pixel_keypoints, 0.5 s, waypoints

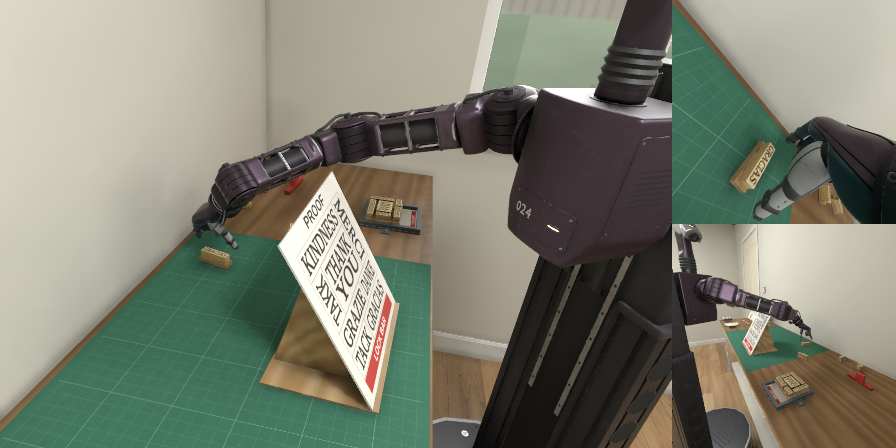R -261 35 941, 8 68 73, -92 -23 31, 55, tips 12 -7 104, 13 86 105, 5 36 62, -8 33 55, -18 33 50. Base. Camera 1363, 7 -87 -48

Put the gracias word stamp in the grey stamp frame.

R361466499393533498363518502t500500500i500500500m500500500r500500500l501500499 B500500499
